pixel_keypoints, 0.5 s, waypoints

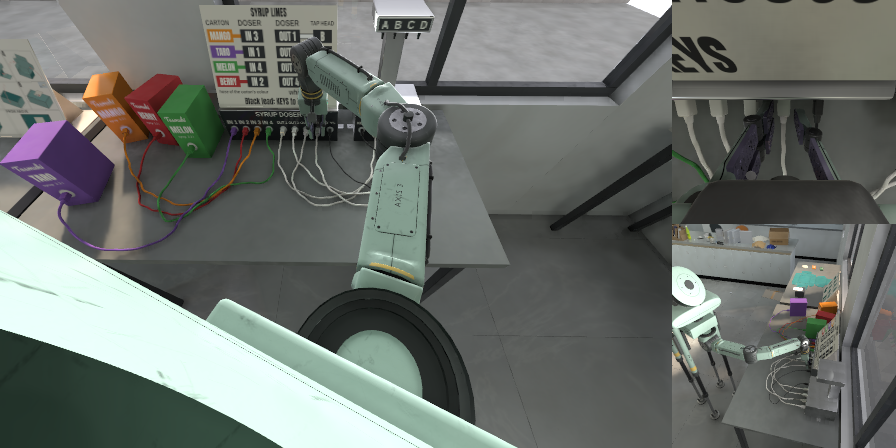R -67 -328 788, 1 34 94, 100 1 -1, 26. Base. Head 24 57. Camera 547, 0 -55 -84

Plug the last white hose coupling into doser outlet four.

R481283351475337374494339373 B500500500 E501499
